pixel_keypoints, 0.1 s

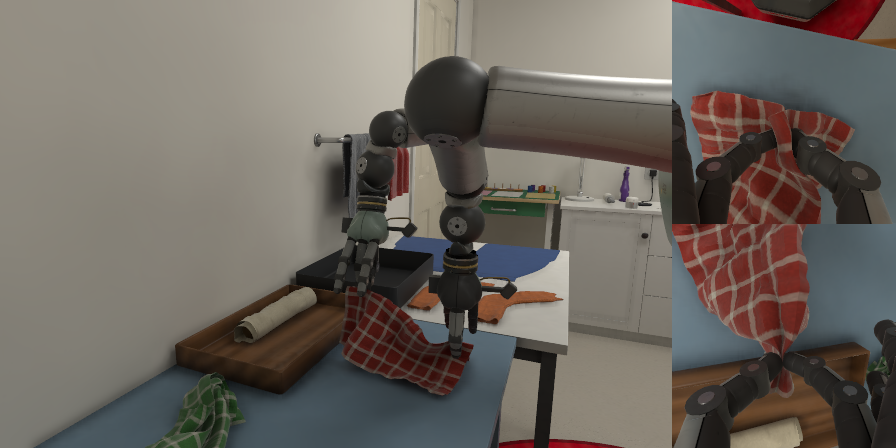R 56 121 921, -9 99 -5, -40 -8 -91, 0, tips 0 -10 145, 23 77 145, 0 6 148, -23 78 145. L 221 225 858, 2 98 21, -34 21 -92, 0, tips 0 9 145, 23 -87 141, 0 -8 147, -23 -91 139. Camera 448, 0 -98 -19

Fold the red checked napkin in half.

R533499500t500512495i500501500m500481491r500500500 L626571489623668492624661492t500489495i500499499m500517492r500502501
